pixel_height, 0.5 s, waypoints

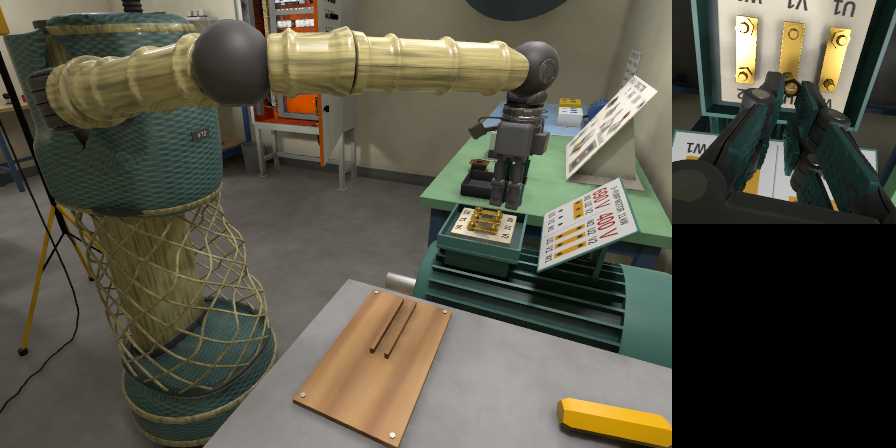R 324 294 693, 0 100 -1, 62 1 79, 12. Base. Camera 420, -1 44 90, 100 3 0

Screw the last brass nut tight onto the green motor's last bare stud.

R510197110500503499488
